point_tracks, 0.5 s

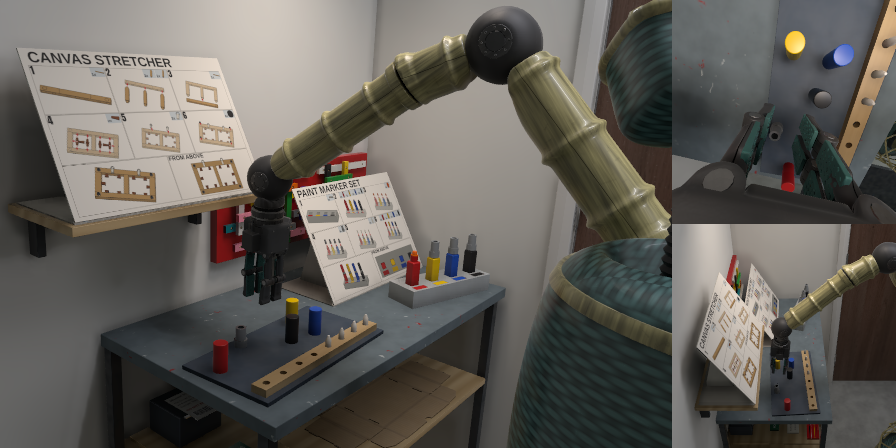R -148 132 1241, -10 95 30, 73 27 -62, 36. Base. Camera 1368, 5 -97 -25
0: (265.3, 232.1, 1.205)
1: (252.4, 283.8, 1.258)
2: (270.7, 293.1, 1.224)
base: (0.000, 0.000, 0.000)

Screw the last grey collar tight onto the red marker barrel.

0: (245.5, 254.3, 1.185)
1: (231.5, 305.7, 1.237)
2: (251.0, 315.7, 1.205)
